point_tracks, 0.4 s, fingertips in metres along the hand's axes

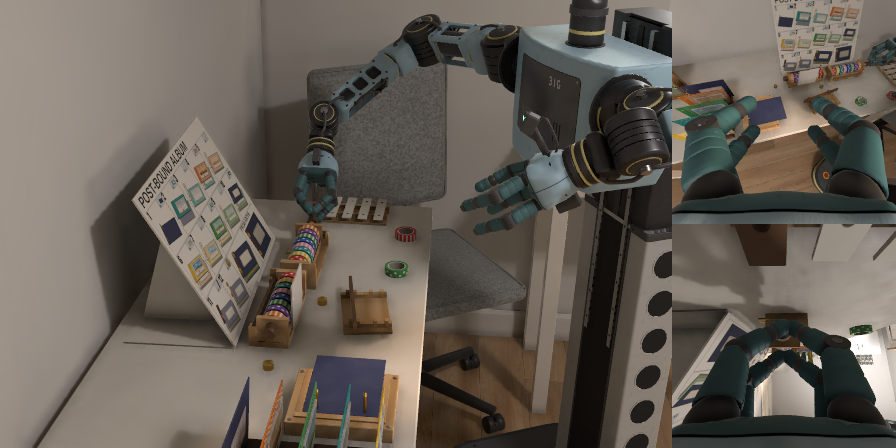R -46 -25 1874, -9 91 -40, 99 4 -12, 0, tips 21 -1 128, 19 8 131, -19 5 129, -19 -5 129. L 204 -25 1244, -79 35 51, 37 -38 84, 56, tips 19 36 131, 19 -36 131, -19 -36 131, -19 36 131. Base. Camera 814, 0 -91 -42
0: (318.5, 160.3, 1.922)
1: (308.1, 211.0, 1.875)
2: (317.7, 211.4, 1.873)
3 thumb: (0.021, -0.001, 0.128)
4 index: (0.019, 0.008, 0.131)
5 middle: (-0.019, 0.005, 0.129)
6 ring: (-0.019, -0.005, 0.129)
10: (562.2, 171.8, 1.183)
11: (489.1, 195.2, 1.276)
12: (476.0, 215.5, 1.211)
13 thumb: (0.019, 0.036, 0.131)
14 index: (0.019, -0.036, 0.131)
15 middle: (-0.019, -0.036, 0.131)
16 ring: (-0.019, 0.036, 0.131)
base: (0.000, 0.000, 0.000)

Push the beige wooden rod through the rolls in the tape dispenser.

0: (318.0, 162.2, 1.912)
1: (307.5, 213.0, 1.863)
2: (317.1, 213.5, 1.861)
3 thumb: (0.019, 0.017, 0.117)
4 index: (0.019, -0.026, 0.107)
5 middle: (-0.019, -0.022, 0.110)
6 ring: (-0.019, 0.022, 0.110)
10: (562.1, 172.8, 1.181)
11: (489.0, 196.1, 1.275)
12: (475.8, 216.6, 1.210)
13 thumb: (0.019, 0.037, 0.131)
14 index: (0.019, -0.037, 0.130)
16 ring: (-0.019, 0.037, 0.131)
